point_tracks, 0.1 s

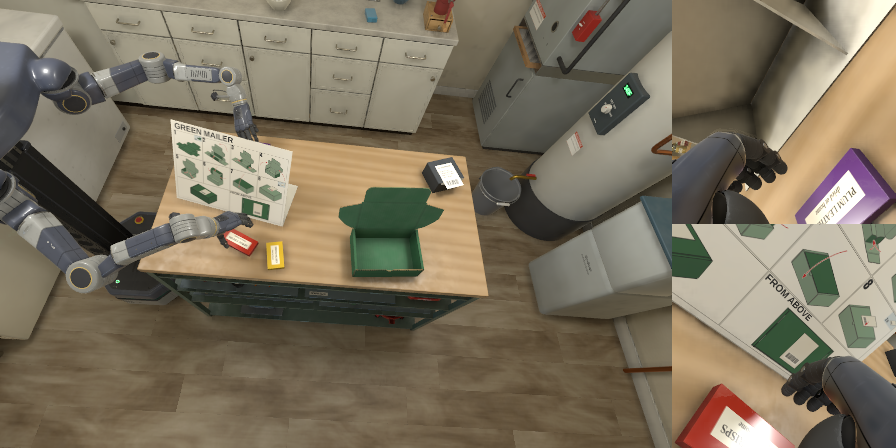R -350 34 1105, 13 55 83, 47 -77 44, 84, tips 15 -3 124, 21 96 125, 4 96 125, -12 96 122, -27 96 106. L -337 -349 1298, 37 46 81, 10 -88 46, 78, tips 15 0 124, 21 -93 125, 4 -93 125, -12 -94 122, -27 -93 108. Base. Camera 1972, 9 -45 -89
0: (219.3, 212.9, 1.006)
1: (224.9, 244.7, 1.082)
2: (243.1, 221.3, 1.127)
3: (0.015, -0.003, 0.124)
4: (0.021, 0.096, 0.125)
5: (0.004, 0.096, 0.125)
6: (-0.012, 0.096, 0.122)
7: (-0.027, 0.096, 0.106)
10: (233.8, 116.0, 1.201)
11: (255.0, 128.4, 1.320)
12: (249.7, 146.8, 1.276)
13: (0.015, 0.000, 0.124)
14: (0.021, -0.093, 0.125)
15: (0.004, -0.093, 0.125)
16: (-0.012, -0.094, 0.122)
17: (-0.027, -0.093, 0.108)
base: (0.000, 0.000, 0.000)

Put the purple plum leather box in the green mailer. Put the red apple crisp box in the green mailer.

0: (222.1, 217.8, 1.028)
1: (227.0, 248.7, 1.104)
2: (245.3, 225.5, 1.150)
3: (0.015, -0.004, 0.124)
4: (0.021, 0.097, 0.125)
5: (0.004, 0.097, 0.125)
6: (-0.012, 0.097, 0.122)
7: (-0.027, 0.097, 0.105)
10: (234.6, 121.3, 1.224)
11: (255.4, 132.9, 1.344)
12: (250.2, 151.3, 1.299)
14: (0.021, -0.094, 0.125)
15: (0.004, -0.094, 0.125)
16: (-0.012, -0.095, 0.122)
17: (-0.028, -0.094, 0.107)
